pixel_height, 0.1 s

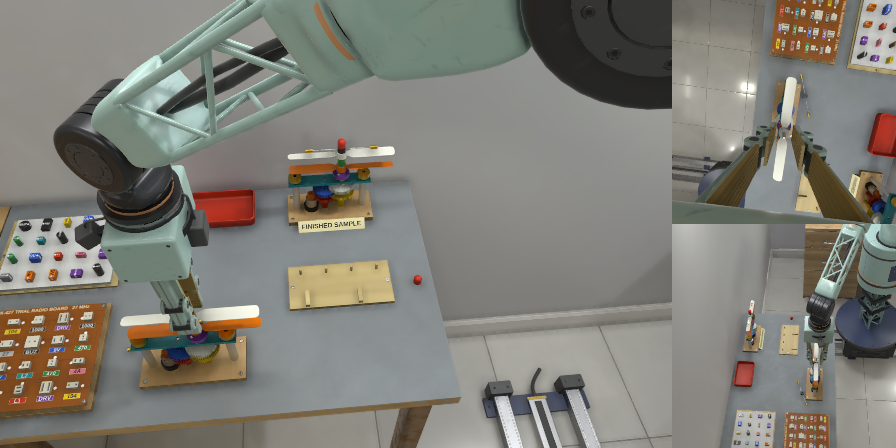R -214 701 407, 0 100 0, -9 0 100, 32. Base. Camera 879, 0 78 63, 100 -1 0

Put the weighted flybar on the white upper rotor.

R185304193 B500500500
